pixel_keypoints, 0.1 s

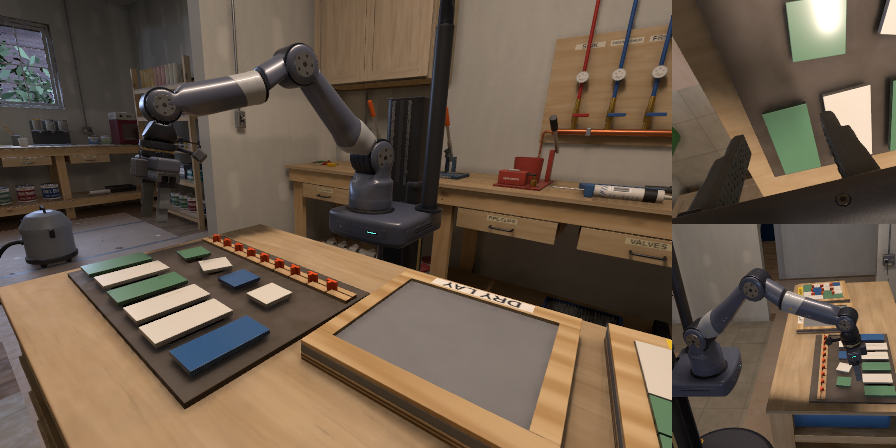R -388 -21 716, -13 98 13, 77 18 -61, 61. Base. Camera 290, 2 -96 -27

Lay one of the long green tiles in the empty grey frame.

R311422461298503461315515458 B500500500
